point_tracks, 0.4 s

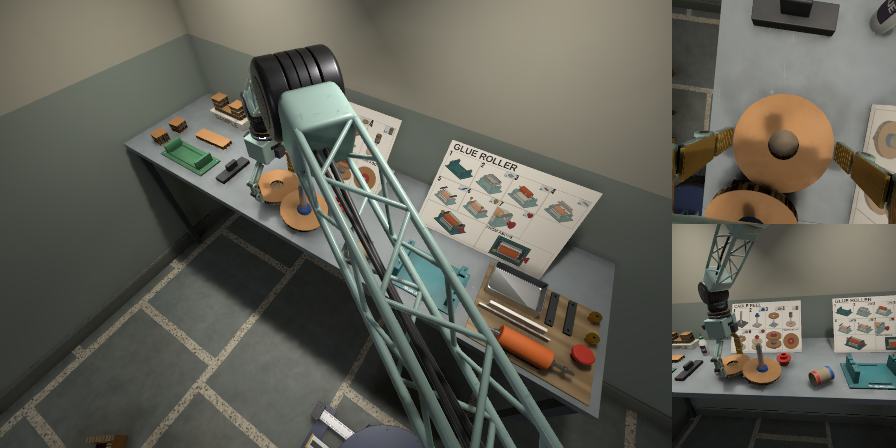R -225 -146 1143, 0 60 80, 55 -67 50, 176. Base. Camera 864, 0 -60 -80
0: (270.6, 160.5, 1.047)
1: (258.7, 201.0, 1.094)
2: (291.9, 169.8, 1.192)
base: (0.000, 0.000, 0.000)

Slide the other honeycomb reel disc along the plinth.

0: (270.9, 161.7, 1.051)
1: (258.9, 201.9, 1.098)
2: (292.1, 170.7, 1.196)
